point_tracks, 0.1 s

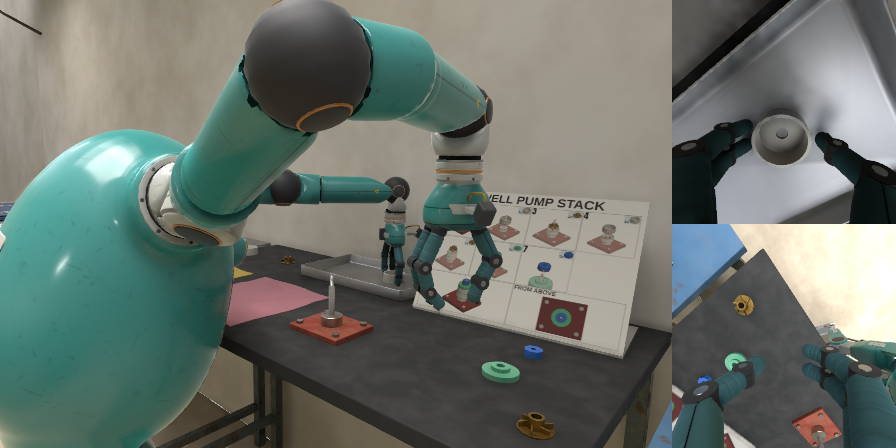R 157 92 628, 0 99 16, -97 4 -23, 39, tips 0 -29 145, 12 27 146, -12 27 146. L 157 142 1295, -1 99 16, 15 16 -98, 68, tips 0 43 145, 12 -42 146, -12 -43 146. Base. Camera 356, 1 -99 -15
0: (456.8, 202.4, 0.610)
1: (473.4, 291.0, 0.635)
2: (432.6, 294.1, 0.622)
3: (0.000, -0.029, 0.145)
4: (0.012, 0.027, 0.146)
5: (-0.012, 0.027, 0.146)
10: (393.8, 231.6, 1.276)
11: (396.9, 279.4, 1.253)
12: (388.3, 270.6, 1.338)
13: (0.000, 0.043, 0.145)
14: (0.012, -0.042, 0.146)
15: (-0.012, -0.043, 0.146)
base: (0.000, 0.000, 0.000)

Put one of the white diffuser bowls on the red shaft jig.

0: (457.2, 202.3, 0.610)
1: (473.9, 290.8, 0.636)
2: (432.7, 293.9, 0.622)
4: (0.012, 0.028, 0.146)
5: (-0.012, 0.028, 0.146)
10: (393.8, 232.0, 1.277)
11: (396.5, 279.4, 1.256)
12: (388.3, 271.1, 1.337)
13: (0.000, 0.039, 0.145)
14: (0.012, -0.038, 0.146)
15: (-0.012, -0.039, 0.146)
